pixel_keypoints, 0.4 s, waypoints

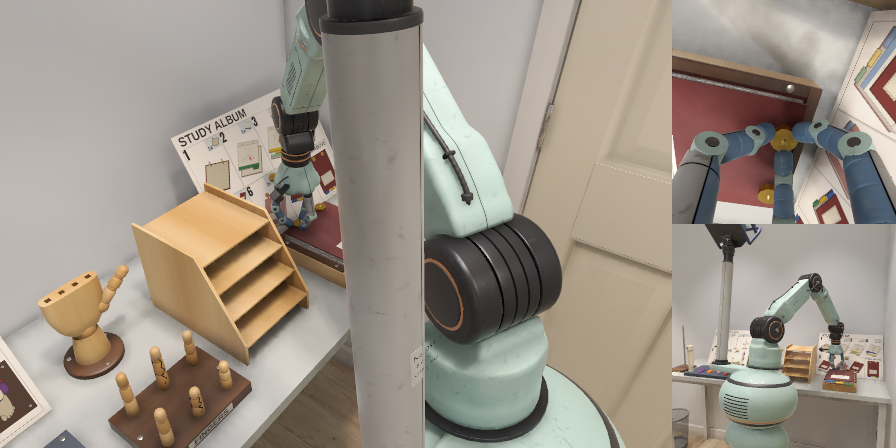R -82 -7 1123, -1 81 59, -61 -47 64, 19, tips 0 -18 146, 16 8 146, -15 9 146. Base. Camera 1482, 1 -81 -59

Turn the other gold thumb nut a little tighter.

R460423500465498504459490496t500516492i478495489m515483489
